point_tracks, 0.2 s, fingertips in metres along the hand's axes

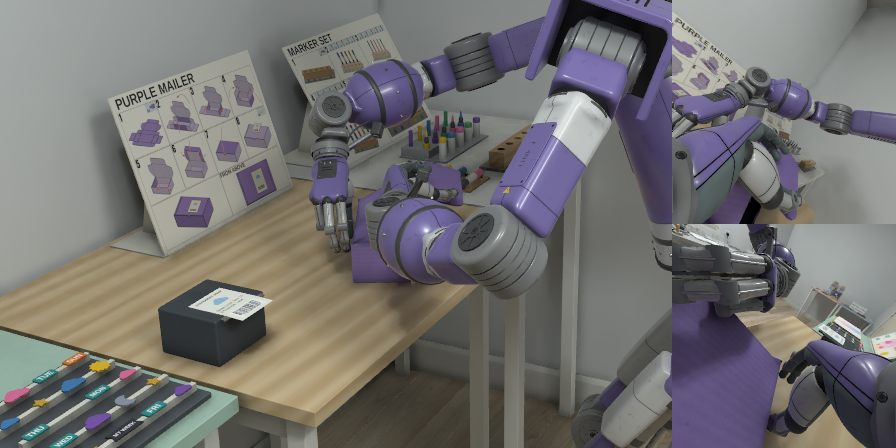R 15 24 1917, 17 95 28, -20 31 -93, 54, tips 15 12 124, 24 82 125, 7 81 125, -10 40 66. L 167 -68 1862, 75 -3 67, 60 47 -65, 54, tips 15 -12 125, 24 -81 126, 6 -81 125, -11 -40 67. Base. Camera 1548, -5 -93 -36
0: (332.1, 169.7, 1.884)
1: (348.1, 230.2, 1.951)
2: (339.7, 244.0, 1.883)
3 thumb: (0.015, 0.012, 0.124)
4 index: (0.024, 0.082, 0.125)
5 middle: (0.007, 0.081, 0.125)
6 ring: (-0.010, 0.040, 0.066)
10: (383.7, 182.6, 1.782)
11: (450.3, 192.3, 1.838)
12: (421.1, 172.3, 1.886)
13 thumb: (0.015, -0.012, 0.125)
14 index: (0.024, -0.081, 0.126)
15 middle: (0.006, -0.081, 0.125)
16 ring: (-0.011, -0.040, 0.067)
base: (0.000, 0.000, 0.000)

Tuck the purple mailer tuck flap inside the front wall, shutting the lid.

0: (332.0, 169.3, 1.884)
1: (348.0, 229.8, 1.951)
2: (339.6, 243.7, 1.882)
3 thumb: (0.015, 0.013, 0.124)
5 middle: (0.006, 0.081, 0.125)
10: (383.7, 182.9, 1.782)
11: (450.4, 192.5, 1.838)
12: (421.0, 172.4, 1.886)
14 index: (0.024, -0.082, 0.126)
16 ring: (-0.010, -0.039, 0.066)
